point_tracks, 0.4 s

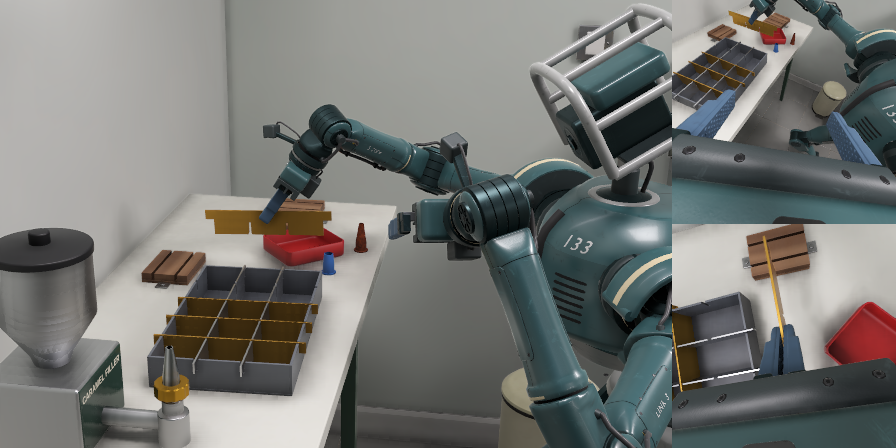R -127 -17 1755, -56 75 35, 13 -34 93, 2. L 133 8 1207, -16 12 98, 99 0 17, 110. Base. Camera 713, 1 -94 -34
0: (302.0, 163.8, 1.713)
1: (265.1, 215.8, 1.745)
2: (267.5, 211.9, 1.765)
10: (468.3, 217.8, 1.089)
11: (488.9, 229.0, 1.217)
12: (389.8, 229.6, 1.196)
base: (0.000, 0.000, 0.000)

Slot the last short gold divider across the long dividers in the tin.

0: (293.9, 183.0, 1.620)
1: (255.9, 238.1, 1.652)
2: (258.1, 234.1, 1.671)
10: (468.4, 217.8, 1.089)
11: (489.0, 229.0, 1.217)
12: (389.9, 229.6, 1.196)
